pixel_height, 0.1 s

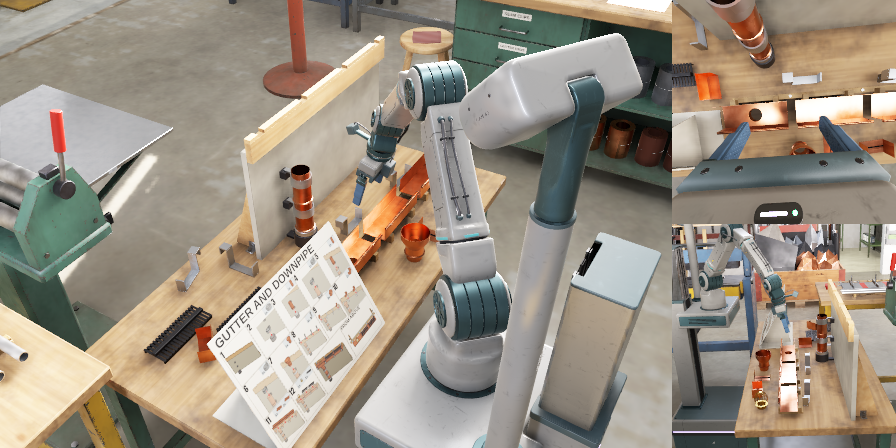R 44 999 1349, -22 97 13, 53 0 85, 100. Base. Camera 1211, -2 64 77, 100 4 0

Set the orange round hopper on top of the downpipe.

R386198187503500504500 B500500500
